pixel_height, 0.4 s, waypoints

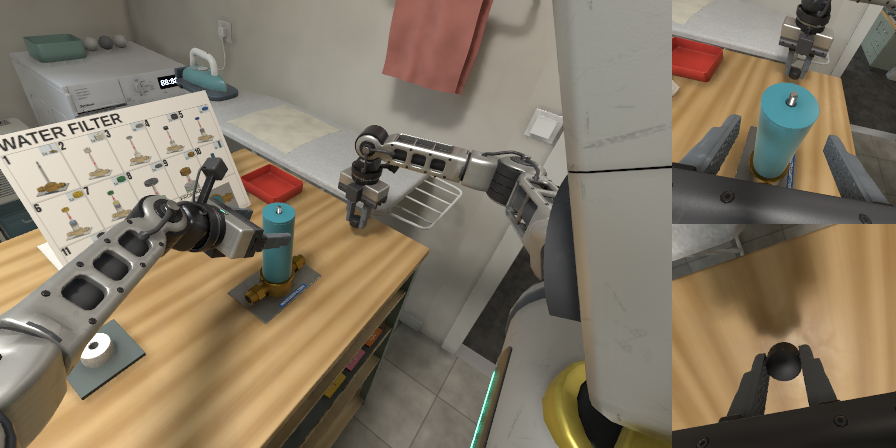R 119 532 686, 0 100 0, 76 -1 -65, 31. L -75 401 471, 53 50 69, 80 0 -61, 84. Base. Camera 584, 8 63 78, 99 -13 0

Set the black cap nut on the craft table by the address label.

R353229018501500500470 L278225161500500500500 B500500500
